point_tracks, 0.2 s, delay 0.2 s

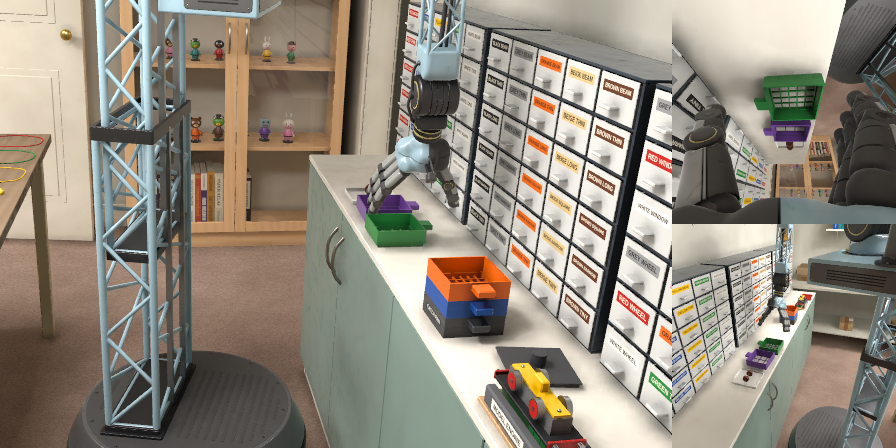R 172 -58 1749, -9 72 69, -100 -3 -9, 152, tips 0 -93 176, 30 91 178, 0 91 178, -30 90 178. Camera 674, 6 -93 -35
0: (420.9, 155.2, 1.666)
1: (450.2, 198.3, 1.757)
2: (374.0, 195.9, 1.741)
3: (0.000, -0.093, 0.176)
4: (0.030, 0.091, 0.178)
5: (0.000, 0.091, 0.178)
6: (-0.030, 0.090, 0.178)

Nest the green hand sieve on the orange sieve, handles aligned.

0: (416.2, 159.3, 1.721)
1: (441.0, 199.3, 1.821)
2: (369.2, 200.2, 1.784)
5: (0.000, 0.090, 0.178)
6: (-0.030, 0.089, 0.178)
